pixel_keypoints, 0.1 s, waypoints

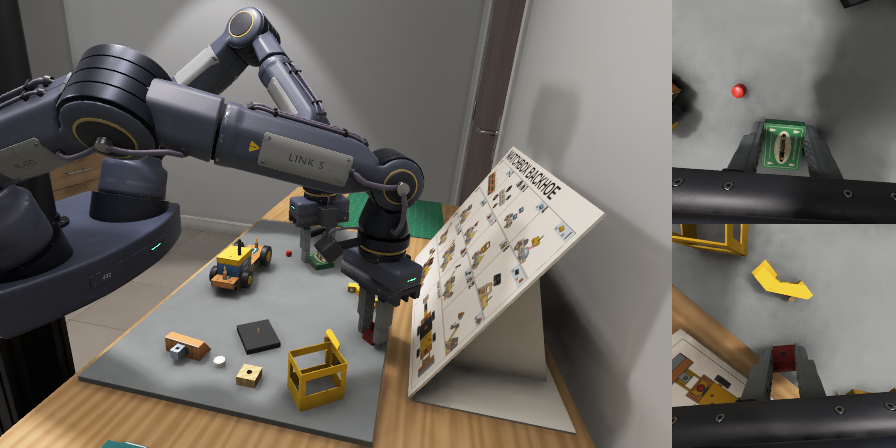R 53 152 582, -7 94 35, -61 -31 73, 22. L -39 62 822, -7 94 35, 88 -10 46, 40. Base. Camera 369, 7 -94 -35

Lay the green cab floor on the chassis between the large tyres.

R544544499544666503527646497 L479427474488512477465518473 B500499500
